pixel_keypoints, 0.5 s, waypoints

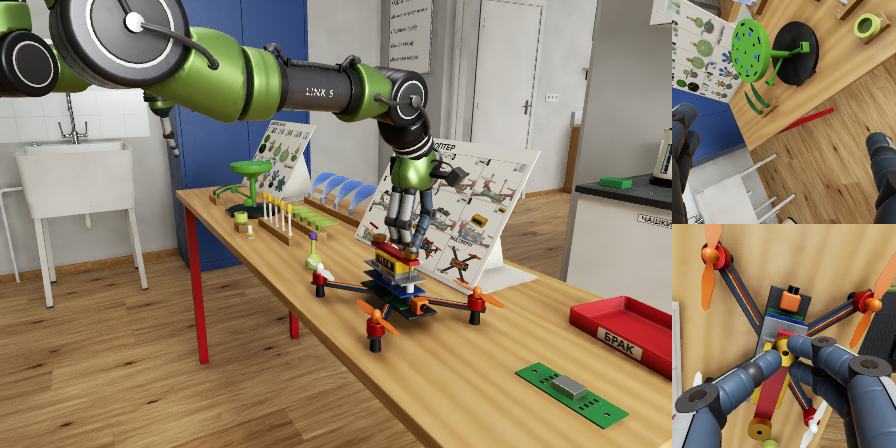R 122 28 727, -1 97 26, -69 18 -70, 4, tips 0 -10 145, 12 11 146, -12 10 146. L -389 -248 1177, 22 48 85, -21 87 -44, 126, tips 0 75 145, 12 -74 147, -12 -74 147. Base. Camera 1148, -1 -96 -27

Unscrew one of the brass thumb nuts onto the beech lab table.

R577417503572524508576531493t500499501i500499500m500500500 L326307500340390500360325500 B500500500
